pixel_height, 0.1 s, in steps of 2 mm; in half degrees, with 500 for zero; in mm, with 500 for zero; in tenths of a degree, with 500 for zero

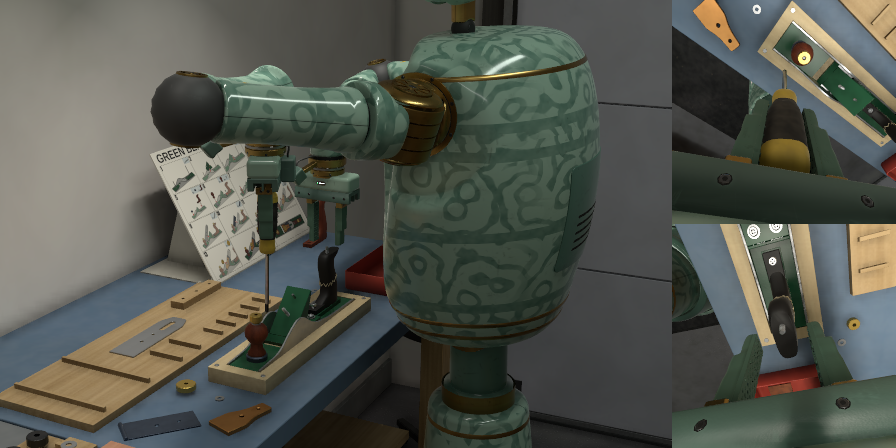R -17 571 1755, -1 100 0, -89 -1 45, 42. L -107 471 1494, 0 100 1, 3 -1 100, 29. Base. Camera 1616, 0 30 95, 100 0 0

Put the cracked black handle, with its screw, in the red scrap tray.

R326253505500500500500 L266226573500500500490 B500500500
